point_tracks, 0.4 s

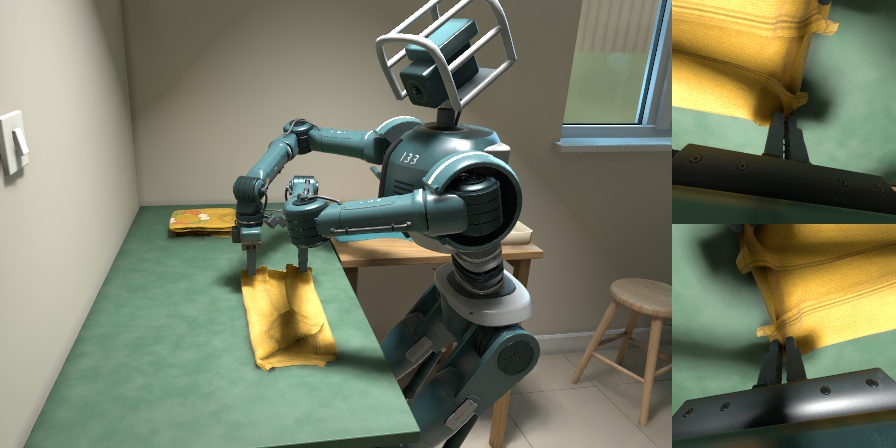R -212 114 1410, -2 94 33, 18 33 -93, 7. L -85 109 1438, -3 94 34, -19 -34 92, 4. Base. Camera 616, 3 -94 -33
0: (249.2, 223.2, 1.370)
1: (250.3, 266.1, 1.423)
2: (250.8, 270.4, 1.398)
10: (302.4, 221.4, 1.397)
11: (301.2, 263.6, 1.449)
12: (302.5, 267.4, 1.427)
base: (0.000, 0.000, 0.000)

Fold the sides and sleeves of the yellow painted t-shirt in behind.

0: (249.0, 212.4, 1.352)
1: (250.2, 256.4, 1.404)
2: (250.6, 260.4, 1.380)
10: (302.7, 211.0, 1.381)
11: (301.7, 254.4, 1.430)
12: (302.8, 257.5, 1.412)
